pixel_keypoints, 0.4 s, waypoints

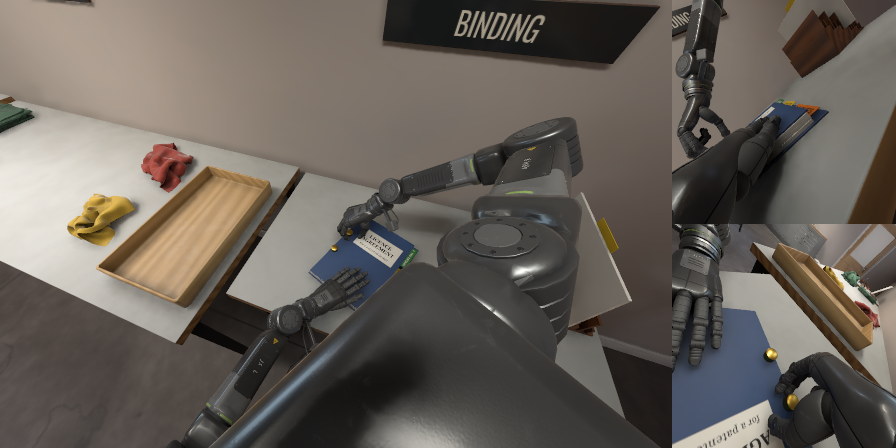R 61 41 770, 0 61 79, -100 0 0, 28, tips 16 27 124, 24 67 125, 8 73 126, -10 40 66, -21 39 59. L 28 241 714, 36 32 87, -73 69 5, 28, tips 50 -106 74, 27 -144 96, 5 -154 101, -19 -145 95, -40 -123 85. Base. Head -41 53. Camera 1456, 0 -60 -80

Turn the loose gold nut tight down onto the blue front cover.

R515468538518502534508502534t500500500m498492498l500500500 L493611526501621520509611524t503502502i497511511m497516514r501501503l500500500 E501500
